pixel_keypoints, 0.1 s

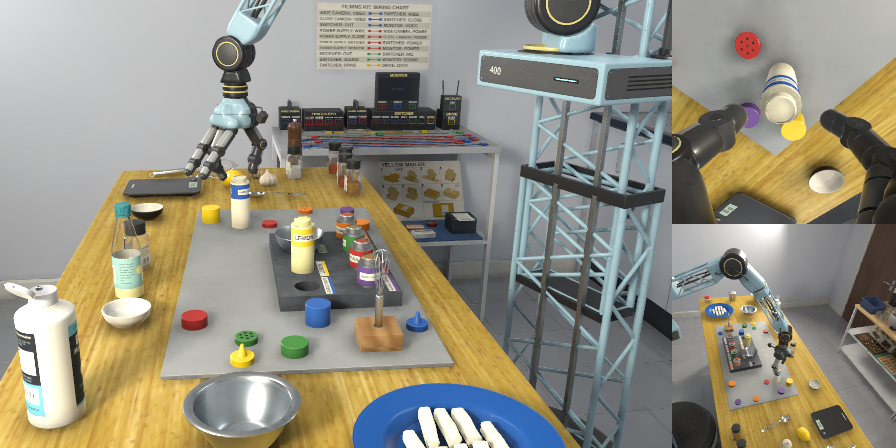R -241 -135 1674, -1 95 30, -68 22 -70, 70, tips 0 -48 174, 30 125 157, 0 46 177, -30 123 159. Base. Camera 1455, 2 -95 -31

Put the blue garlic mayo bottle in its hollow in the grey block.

R401360505416427503390436507t500505493i500501500m500495493r500502498 B500500500
